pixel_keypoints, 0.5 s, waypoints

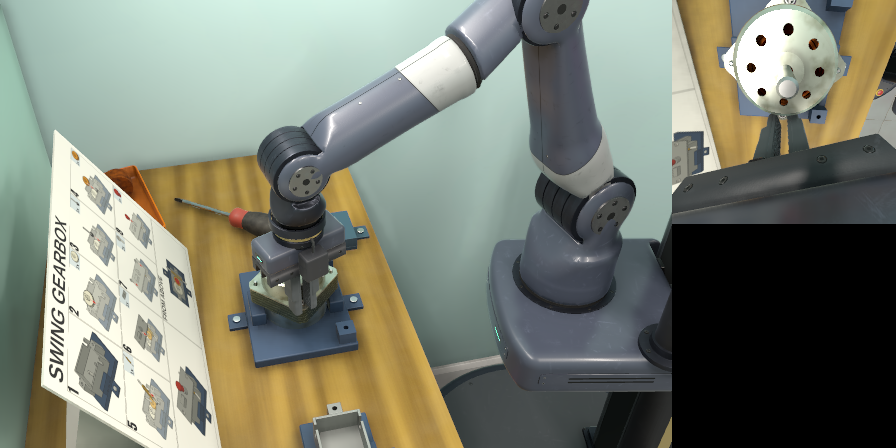R -44 103 992, 2 77 64, 84 -36 41, 12. Base. Camera 791, -1 -77 -63

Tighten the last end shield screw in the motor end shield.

R459512500454613506473613492 B500500500
